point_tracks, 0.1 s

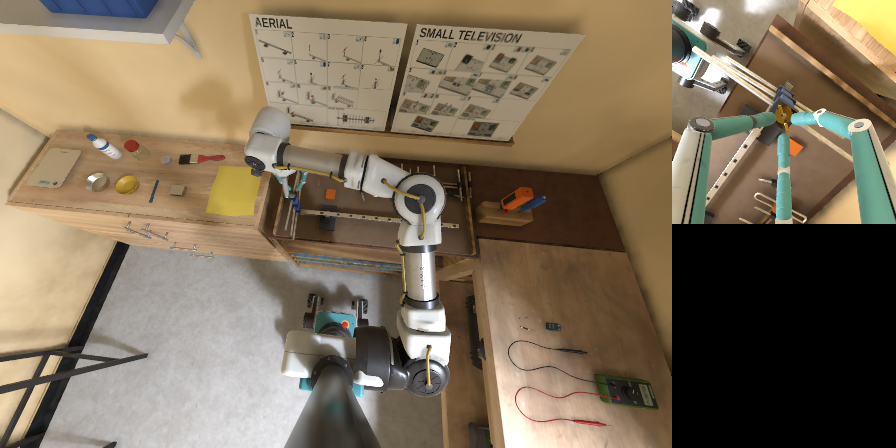R -154 -120 802, 0 36 93, 1 -93 36, 22, tips 0 -18 199, 14 8 199, -16 9 200. Base. Camera 934, 0 -36 -93
0: (285.0, 170.0, 0.690)
1: (291.5, 194.6, 0.794)
2: (292.5, 184.3, 0.809)
3: (0.000, -0.018, 0.199)
4: (0.014, 0.008, 0.199)
5: (-0.016, 0.009, 0.200)
base: (0.000, 0.000, 0.000)

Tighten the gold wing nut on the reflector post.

0: (283.7, 167.6, 0.686)
1: (294.2, 191.7, 0.792)
2: (287.7, 183.5, 0.804)
3: (0.000, -0.018, 0.200)
4: (0.015, 0.008, 0.199)
